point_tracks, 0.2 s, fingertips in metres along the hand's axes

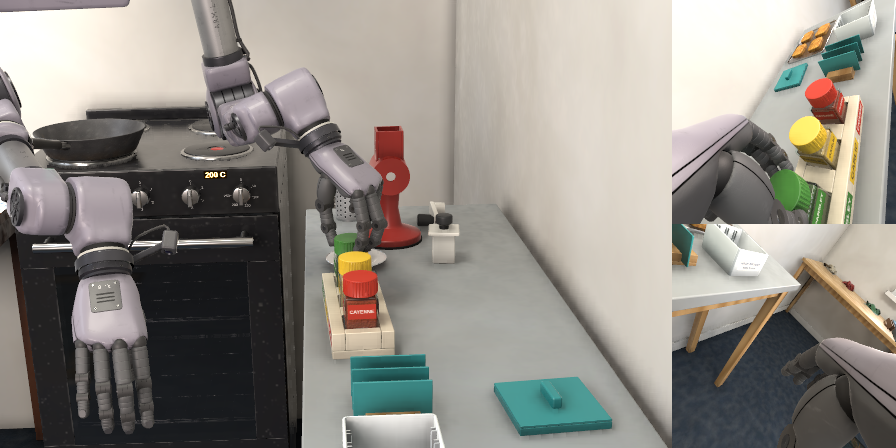R -232 195 1051, 2 95 30, 28 28 -92, 96, tips 15 -12 123, 26 105 124, 5 106 125, -16 106 122, -40 102 103. L 17 24 1321, 3 95 30, -76 -18 63, 38, tips 16 -20 124, 23 -72 125, 5 -74 125, -11 -40 59, -27 -38 54. Base. Camera 1352, -2 -95 -30
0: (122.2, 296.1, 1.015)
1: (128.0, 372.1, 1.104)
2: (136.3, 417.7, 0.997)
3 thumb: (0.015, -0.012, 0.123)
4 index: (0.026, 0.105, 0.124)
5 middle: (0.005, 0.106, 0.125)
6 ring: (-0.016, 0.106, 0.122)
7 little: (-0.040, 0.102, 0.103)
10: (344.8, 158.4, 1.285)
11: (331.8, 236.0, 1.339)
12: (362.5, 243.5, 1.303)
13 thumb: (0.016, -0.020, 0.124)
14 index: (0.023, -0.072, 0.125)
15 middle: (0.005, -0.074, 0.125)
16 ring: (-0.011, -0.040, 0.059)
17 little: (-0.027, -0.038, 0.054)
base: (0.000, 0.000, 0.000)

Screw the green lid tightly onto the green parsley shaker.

0: (122.5, 296.0, 1.015)
1: (128.3, 372.1, 1.104)
2: (136.6, 417.5, 0.998)
10: (345.2, 159.5, 1.288)
11: (341.8, 236.4, 1.343)
12: (352.1, 245.0, 1.304)
13 thumb: (0.016, -0.032, 0.122)
14 index: (0.022, -0.067, 0.124)
15 middle: (0.005, -0.069, 0.124)
16 ring: (-0.011, -0.041, 0.057)
17 little: (-0.027, -0.039, 0.053)
